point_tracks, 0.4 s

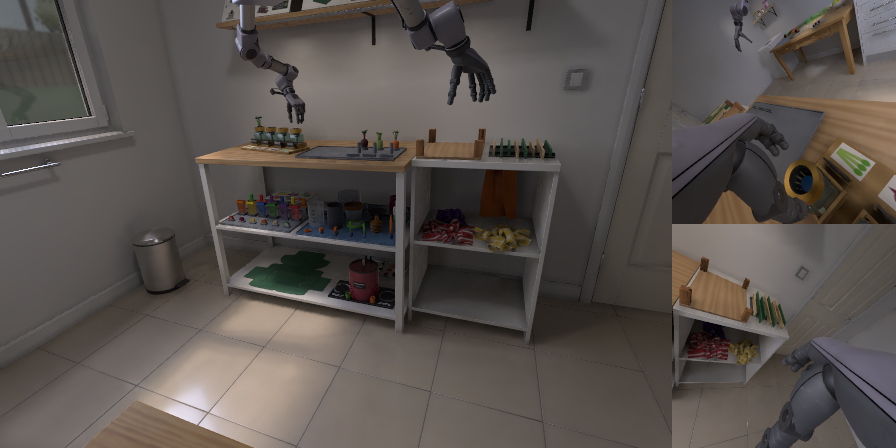R 374 -363 1049, 5 93 37, 85 -24 48, 96, tips 15 -12 123, 26 105 124, 5 106 125, -16 106 122, -40 102 103. L -214 -543 1896, 6 93 37, -61 -26 75, 68, tips 15 -5 124, 24 -88 126, 5 -88 125, -11 -40 66, -27 -38 60. Base. Camera 1206, -6 -93 -37
0: (467.0, 52.6, 1.004)
1: (449.8, 99.7, 1.021)
2: (476.7, 96.6, 1.076)
3: (0.015, -0.012, 0.123)
4: (0.026, 0.105, 0.124)
5: (0.005, 0.106, 0.125)
6: (-0.016, 0.106, 0.122)
7: (-0.040, 0.102, 0.103)
10: (292.1, 95.6, 1.851)
11: (290.0, 119.3, 1.929)
12: (298.9, 120.1, 1.863)
13: (0.015, -0.005, 0.124)
14: (0.024, -0.088, 0.126)
15: (0.005, -0.088, 0.125)
16: (-0.011, -0.040, 0.066)
17: (-0.027, -0.038, 0.060)
base: (0.000, 0.000, 0.000)

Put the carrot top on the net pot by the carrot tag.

0: (467.1, 52.6, 1.004)
1: (449.9, 99.6, 1.021)
2: (476.8, 96.6, 1.076)
10: (291.8, 93.7, 1.848)
11: (289.8, 117.6, 1.926)
12: (298.8, 118.3, 1.859)
14: (0.024, -0.089, 0.126)
15: (0.005, -0.089, 0.125)
16: (-0.012, -0.040, 0.065)
17: (-0.027, -0.038, 0.059)
